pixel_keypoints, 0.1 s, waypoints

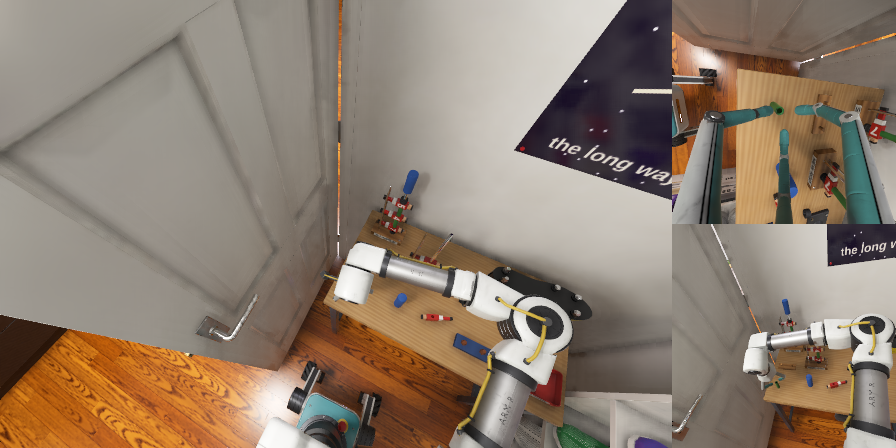R 51 203 912, 3 21 98, 76 -64 11, 39, tips 0 -25 200, 22 13 200, -22 13 199. Base. Camera 985, 0 -51 -86

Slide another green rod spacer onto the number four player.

R513591519504601516519580517t500500500i500501501m500500500 B500500500
